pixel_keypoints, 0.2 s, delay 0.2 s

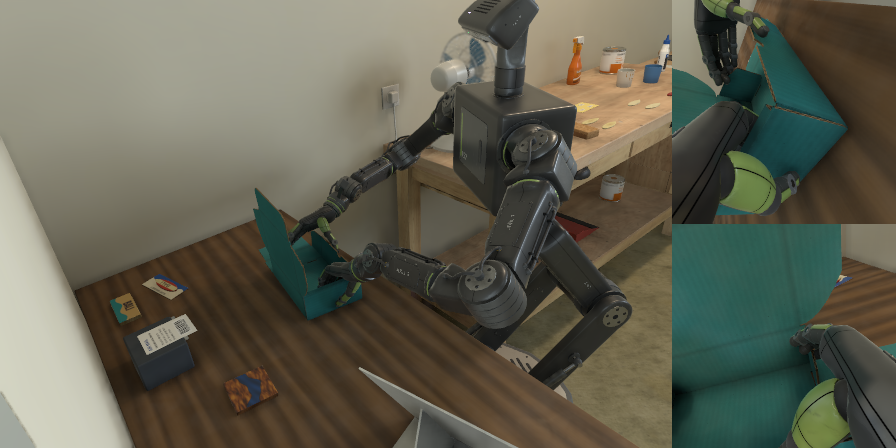R -70 74 1324, -1 94 -34, -100 -2 -1, 96, tips 15 -23 117, 21 117 118, 5 116 119, -13 118 115, -29 114 95. L 4 190 1193, -33 86 39, 41 50 -76, 4, tips 16 -40 123, 21 -59 125, 4 -59 124, -12 -60 121, -28 -61 109. Base. Camera 778, -10 -87 -49

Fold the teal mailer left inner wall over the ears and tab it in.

R475480501495539500453539501t500502501i500500500m487506496r511488504l500500500 L526555514502615503500609499t501488496i499508498m500508496r500501499l500501500 B500500500
